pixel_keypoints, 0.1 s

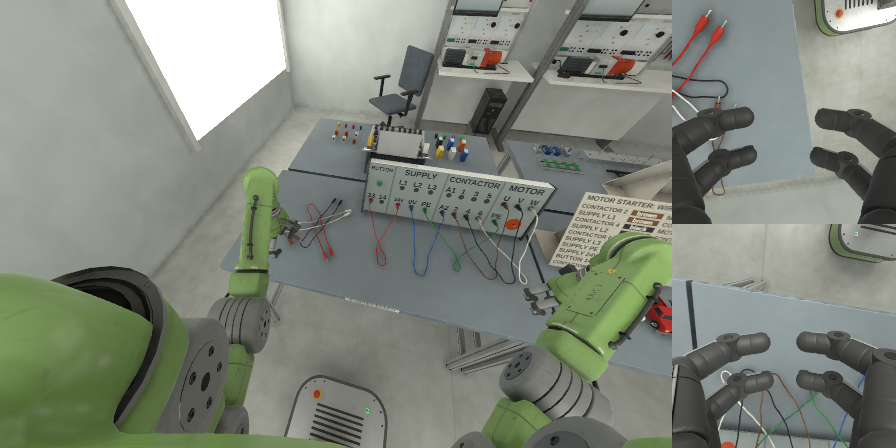R 551 222 598, 0 64 77, -100 -5 4, 19, tips 18 -18 131, 18 18 130, -18 18 130, -18 -17 130. L -180 63 730, 0 64 77, -45 69 -57, 46, tips 19 31 130, 18 -31 131, -18 -31 131, -18 31 130. Base. Head 14 50. Camera 1658, 0 -64 -77

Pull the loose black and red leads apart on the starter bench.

R737586519710616516692614516t500500500i500501501m500501500r500500500 L439490533440537526453512532t500500500i500500500m500499500r500500500 B500500500
